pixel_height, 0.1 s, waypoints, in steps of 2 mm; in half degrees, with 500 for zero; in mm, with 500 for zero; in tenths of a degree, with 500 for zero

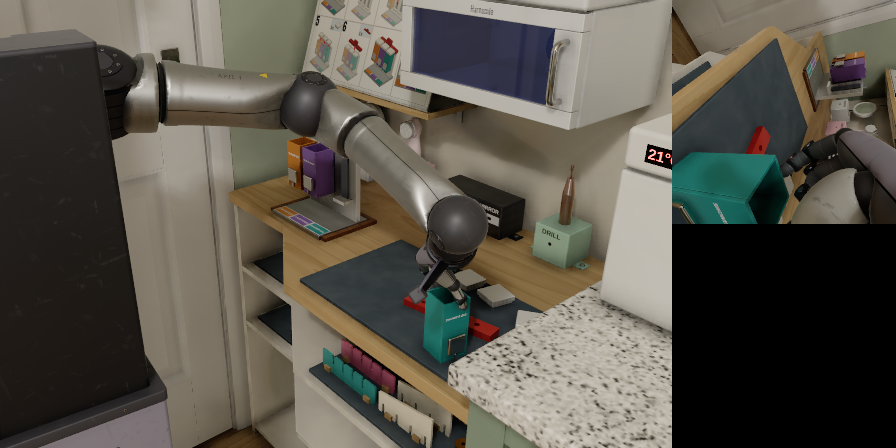R 156 516 846, 39 90 19, -45 0 89, 33, tips 13 8 104, 13 71 106, 5 36 62, -8 34 55. Base. Camera 1365, 0 43 90, 100 1 0

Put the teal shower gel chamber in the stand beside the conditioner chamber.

R447292424500500500493t500505500i500495500m500500500r500500500 B500500501
